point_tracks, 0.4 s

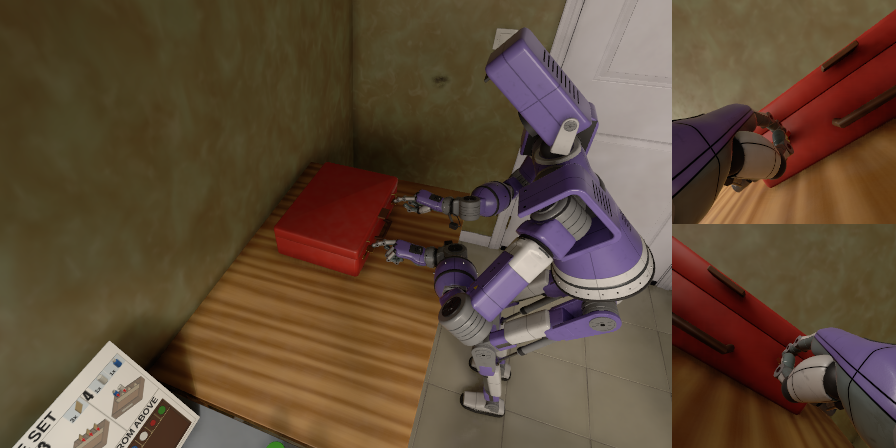R 267 -48 1477, -54 36 76, -69 -71 -14, 0, tips 33 78 95, 29 110 121, 5 41 64, -10 37 59. L 167 116 1307, -58 45 67, 75 61 25, 0, tips 32 -78 94, 29 -110 121, 5 -40 64, -10 -37 59. Base. Camera 1009, -3 -74 -67
0: (431.0, 196.5, 1.386)
1: (409.4, 211.9, 1.479)
2: (405.8, 208.0, 1.476)
3: (0.033, 0.078, 0.095)
4: (0.029, 0.110, 0.121)
5: (0.005, 0.041, 0.064)
6: (-0.010, 0.037, 0.059)
10: (412.8, 243.1, 1.227)
11: (388.7, 260.3, 1.310)
12: (384.2, 256.7, 1.305)
13: (0.032, -0.078, 0.094)
14: (0.029, -0.110, 0.121)
15: (0.005, -0.040, 0.064)
16: (-0.010, -0.037, 0.059)
base: (0.000, 0.000, 0.000)

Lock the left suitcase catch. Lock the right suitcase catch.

0: (430.7, 197.1, 1.391)
1: (409.4, 212.7, 1.484)
2: (405.8, 208.8, 1.481)
3: (0.033, 0.079, 0.095)
4: (0.029, 0.111, 0.121)
10: (412.5, 243.2, 1.229)
11: (388.5, 260.4, 1.312)
12: (384.0, 256.8, 1.307)
